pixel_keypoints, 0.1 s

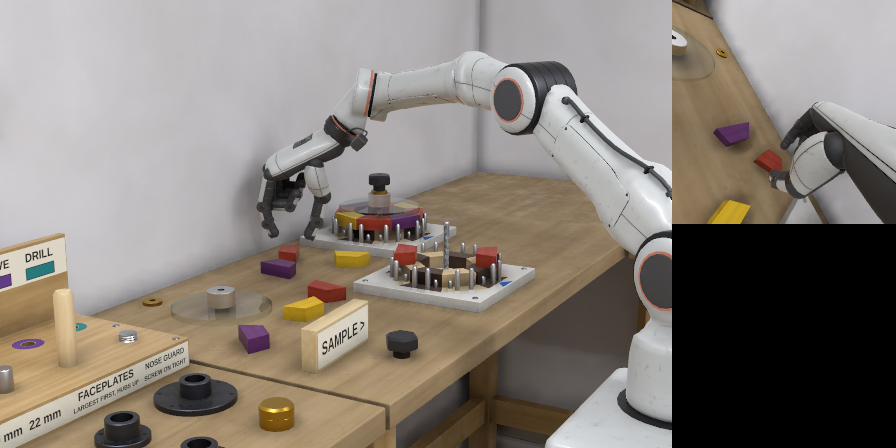R -82 9 1939, -4 93 37, -100 -6 4, 26, tips 21 34 177, 22 100 178, 9 62 105, -14 57 94, -31 55 84. Base. Camera 503, -1 -97 -22

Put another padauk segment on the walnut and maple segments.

R455418503465511503438507503t500499500i500500500m500500500r500500499l500500500 B500500500
